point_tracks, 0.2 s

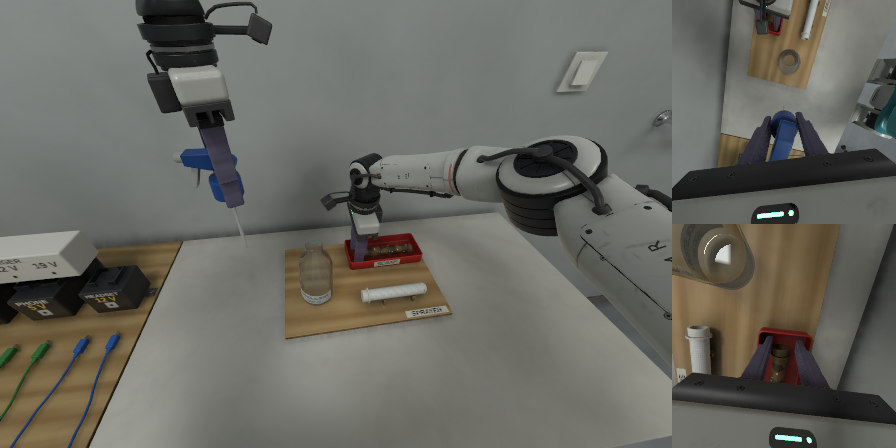R 57 78 694, -3 72 69, -15 -69 71, 42. L -164 -53 389, 0 76 65, 51 56 -66, 44. Base. Head -7 40. Camera 536, 0 -76 -64
0: (360.1, 219.7, 0.611)
1: (358.0, 260.5, 0.672)
2: (353.4, 243.1, 0.716)
10: (202.1, 105.9, 0.312)
11: (233.8, 198.9, 0.368)
12: (224.0, 179.4, 0.410)
base: (0.000, 0.000, 0.000)
head: (-0.117, 0.700)

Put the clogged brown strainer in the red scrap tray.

0: (360.5, 214.8, 0.600)
1: (358.4, 256.7, 0.661)
2: (353.7, 239.3, 0.705)
10: (202.2, 105.9, 0.312)
11: (233.1, 197.2, 0.372)
12: (224.8, 180.7, 0.407)
head: (-0.115, 0.700)
